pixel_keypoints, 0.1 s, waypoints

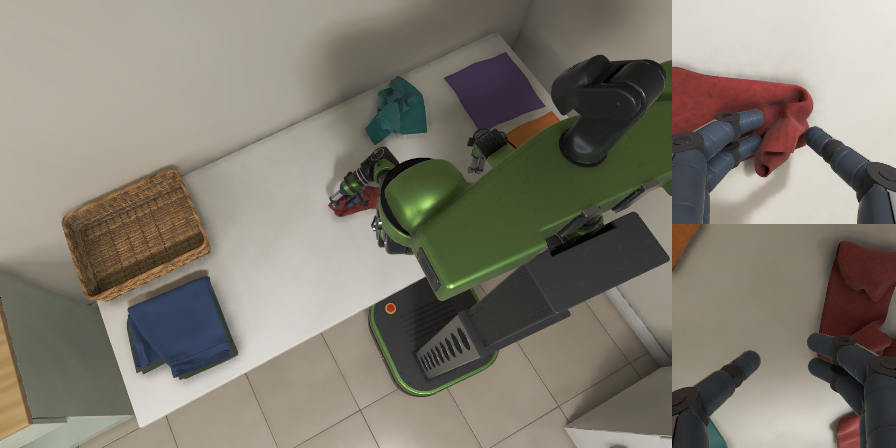R 469 -214 1630, 3 36 93, -12 93 -35, 39, tips 0 -28 145, 12 27 147, -12 27 147. L 22 -72 1664, -31 48 82, -86 22 -45, 34, tips 0 26 145, 12 -25 147, -12 -25 146. Base. Camera 1560, -3 -36 -93

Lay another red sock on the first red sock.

R645377500636391501636418499t500500500i500500500m500500500 L518437497501468498514463497t500500500i500501500m500500500 B500501500
